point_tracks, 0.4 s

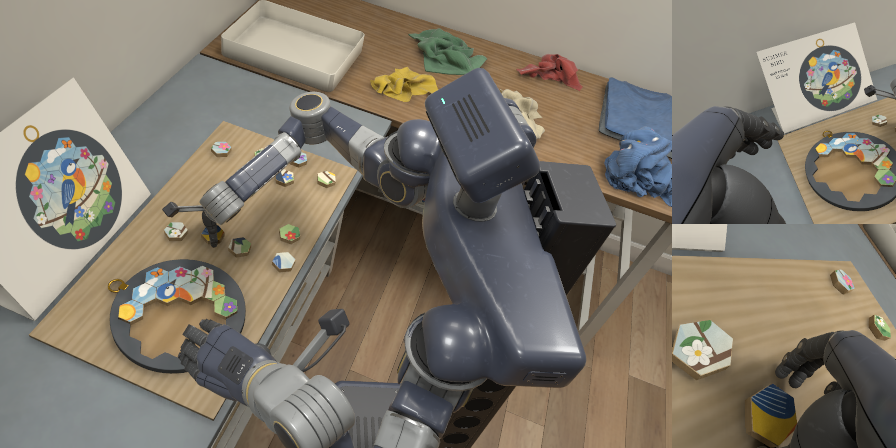R -293 14 1421, -13 67 73, -21 -74 64, 62, tips 15 8 124, 24 86 126, 6 85 126, -10 41 66, -22 40 59. L -135 174 826, -10 21 97, 86 51 -2, 96, tips 15 12 123, 21 -106 124, 4 -106 125, -13 -107 122, -28 -104 102. Base. Camera 1122, 13 -67 -73
0: (209.9, 193.1, 1.333)
1: (212.7, 242.0, 1.394)
2: (209.9, 216.2, 1.447)
3: (0.015, 0.008, 0.124)
4: (0.024, 0.086, 0.126)
5: (0.006, 0.085, 0.126)
6: (-0.010, 0.041, 0.066)
7: (-0.022, 0.040, 0.059)
10: (231.1, 348.5, 0.709)
11: (273.3, 370.9, 0.824)
12: (201.3, 327.4, 0.827)
13: (0.015, 0.012, 0.123)
14: (0.021, -0.106, 0.124)
15: (0.004, -0.106, 0.125)
16: (-0.013, -0.107, 0.122)
17: (-0.028, -0.104, 0.102)
base: (0.000, 0.000, 0.000)

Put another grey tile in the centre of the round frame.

0: (210.4, 196.0, 1.340)
1: (212.9, 242.0, 1.406)
2: (210.8, 220.9, 1.449)
3: (0.016, 0.018, 0.123)
4: (0.023, 0.077, 0.125)
5: (0.006, 0.076, 0.125)
6: (-0.010, 0.041, 0.065)
7: (-0.021, 0.040, 0.059)
10: (231.4, 348.4, 0.709)
11: (273.5, 370.8, 0.824)
12: (201.5, 327.4, 0.827)
